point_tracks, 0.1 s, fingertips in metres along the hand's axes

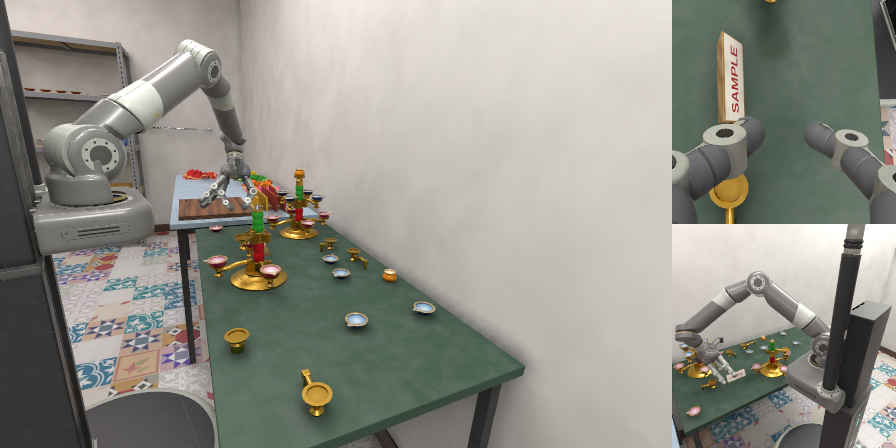R -372 -74 1229, 13 97 -21, -94 5 -33, 28, tips 0 -26 176, 30 124 157, 0 25 179, -30 122 159. Base. Camera 455, 5 -96 -28
0: (235.0, 173.8, 1.254)
1: (243.5, 203.3, 1.237)
2: (230.2, 203.7, 1.221)
3 thumb: (0.000, -0.026, 0.176)
4 index: (0.030, 0.124, 0.157)
5 middle: (0.000, 0.025, 0.179)
6 ring: (-0.030, 0.122, 0.159)
base: (0.000, 0.000, 0.000)

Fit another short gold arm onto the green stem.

0: (234.9, 173.8, 1.253)
1: (243.4, 203.3, 1.236)
2: (230.1, 203.7, 1.220)
3 thumb: (0.000, -0.027, 0.176)
4 index: (0.030, 0.124, 0.158)
5 middle: (0.000, 0.026, 0.178)
6 ring: (-0.030, 0.125, 0.156)
base: (0.015, 0.000, 0.064)
